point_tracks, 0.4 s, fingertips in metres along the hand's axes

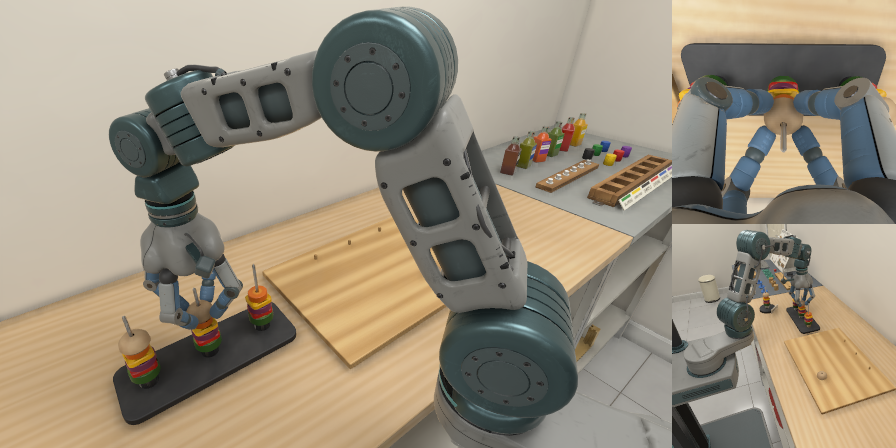R -208 126 577, 1 86 52, -99 -7 13, 33, tips 0 -27 156, 26 0 155, 0 25 155, -26 0 155. Base. Camera 516, -1 -86 -52
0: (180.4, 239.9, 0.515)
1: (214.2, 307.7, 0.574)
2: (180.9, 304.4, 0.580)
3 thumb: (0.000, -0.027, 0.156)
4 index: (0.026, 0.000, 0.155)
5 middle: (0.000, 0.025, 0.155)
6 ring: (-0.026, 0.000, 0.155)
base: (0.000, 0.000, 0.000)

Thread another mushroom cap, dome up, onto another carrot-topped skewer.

0: (181.0, 241.7, 0.517)
1: (218.5, 309.5, 0.574)
2: (177.4, 305.2, 0.583)
3 thumb: (0.000, -0.033, 0.157)
4 index: (0.033, 0.000, 0.157)
5 middle: (0.000, 0.033, 0.157)
6 ring: (-0.033, 0.000, 0.157)
